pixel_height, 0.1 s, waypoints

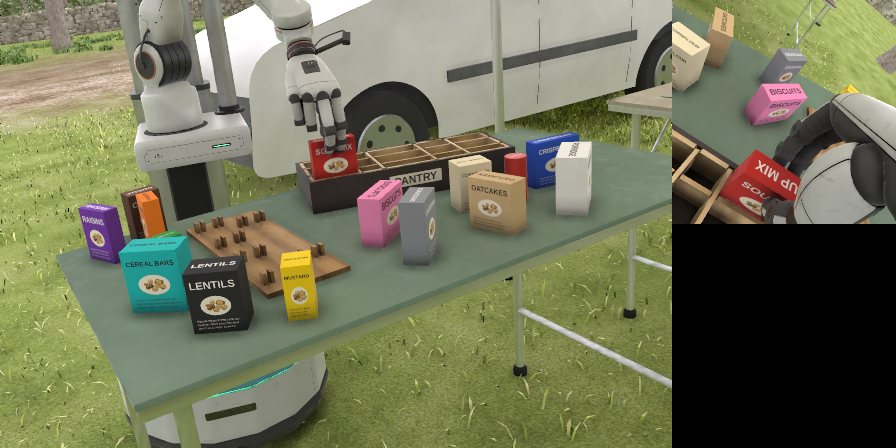R -52 348 1454, 2 100 -1, 23 -2 -97, 27, tips 22 43 176, 34 91 178, 9 91 178, -15 61 79, -31 59 72. Base. Camera 491, -4 34 94, 99 12 0

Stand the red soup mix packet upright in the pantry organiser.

R332155113500500500486t501516496i499491498m499492497r500500500l501499501
